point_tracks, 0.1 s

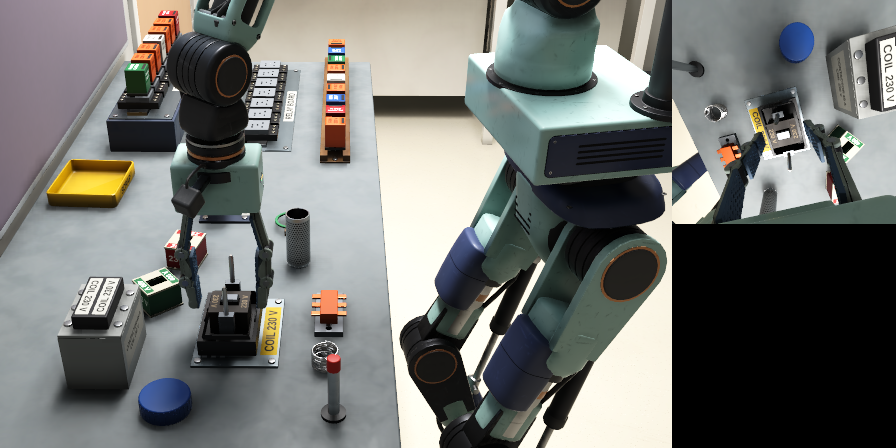R -131 79 1027, 0 86 51, -100 0 0, 68. Base. Camera 1451, 0 -86 -51
0: (219.7, 201.9, 0.965)
1: (263.4, 288.4, 1.027)
2: (190.3, 288.4, 1.027)
base: (0.000, 0.000, 0.000)

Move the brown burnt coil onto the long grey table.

0: (221.4, 209.1, 0.969)
1: (264.5, 295.0, 1.031)
2: (191.7, 294.9, 1.031)
